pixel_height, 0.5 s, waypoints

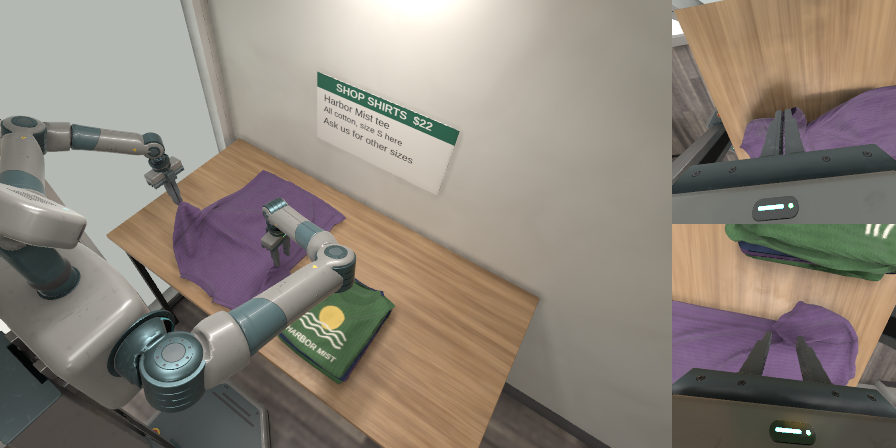R -152 1197 800, -1 100 0, -57 0 -82, 46. L -570 1151 1025, 7 100 -5, 58 0 82, 4. Base. Camera 1319, 3 78 63, 100 -4 0

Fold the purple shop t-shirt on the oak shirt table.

R281257122 L177199171500500500496 B500500500
